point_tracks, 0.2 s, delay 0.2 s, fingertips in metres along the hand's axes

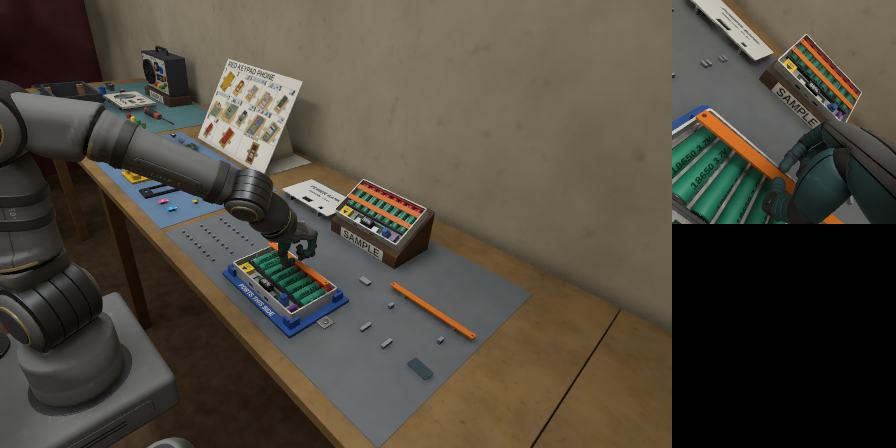R -73 76 761, -9 83 55, 77 -29 57, 3, tips 15 27 90, 15 47 92, 5 37 55. Base. Camera 508, 6 -85 -52
0: (299.7, 209.5, 0.694)
1: (292.3, 264.3, 0.754)
2: (302.0, 260.1, 0.767)
3 thumb: (0.015, 0.027, 0.090)
4 index: (0.015, 0.047, 0.092)
5 middle: (0.005, 0.037, 0.055)
base: (0.000, 0.000, 0.000)

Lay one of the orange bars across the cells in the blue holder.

0: (300.5, 212.1, 0.697)
1: (293.2, 265.9, 0.758)
2: (301.7, 262.2, 0.770)
3 thumb: (0.016, 0.031, 0.089)
4 index: (0.016, 0.044, 0.090)
5 middle: (0.005, 0.038, 0.054)
